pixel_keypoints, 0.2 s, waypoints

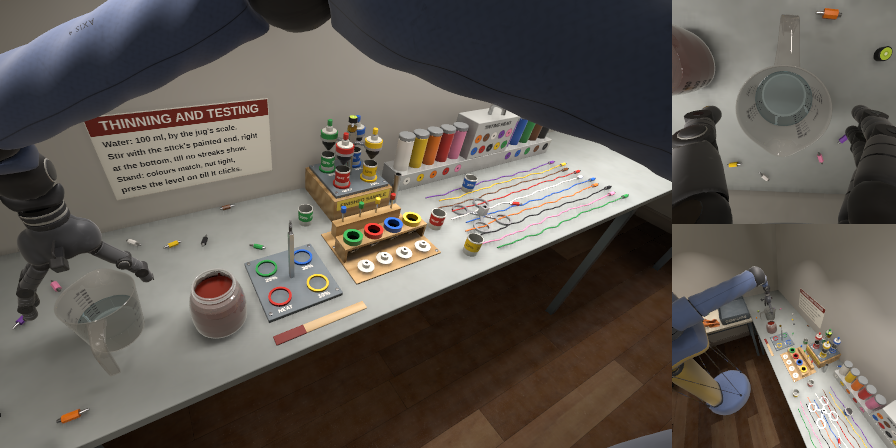R -478 129 656, -7 77 64, -88 25 -40, 152, tips 0 -95 174, 15 97 173, -15 97 173. Base. Camera 695, 7 -77 -63

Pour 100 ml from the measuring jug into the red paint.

R240553543311594536213637540t500503501i500497502m500497502 B500500500
